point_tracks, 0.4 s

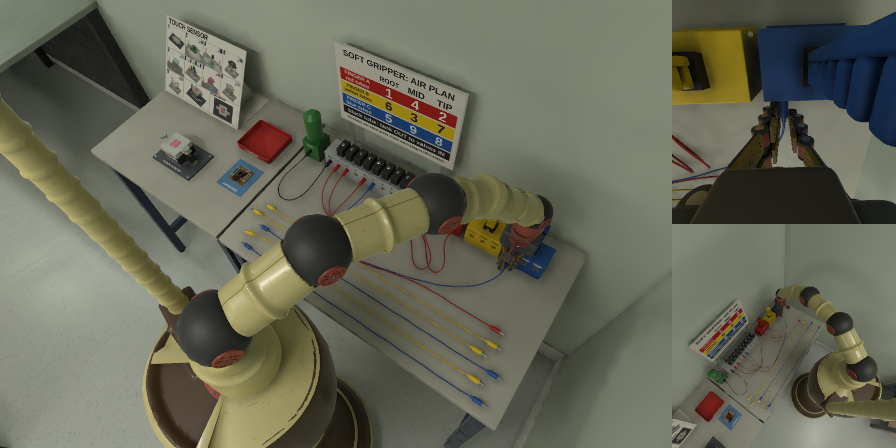R 497 115 1332, 9 52 85, 81 46 -37, 12. Base. Camera 2135, -9 -52 -85
0: (516.9, 242.6, 1.230)
1: (501.4, 259.8, 1.338)
2: (511.8, 265.3, 1.326)
base: (0.000, 0.000, 0.000)

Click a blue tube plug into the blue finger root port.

0: (520.0, 238.2, 1.234)
1: (506.3, 256.6, 1.340)
2: (512.9, 260.1, 1.332)
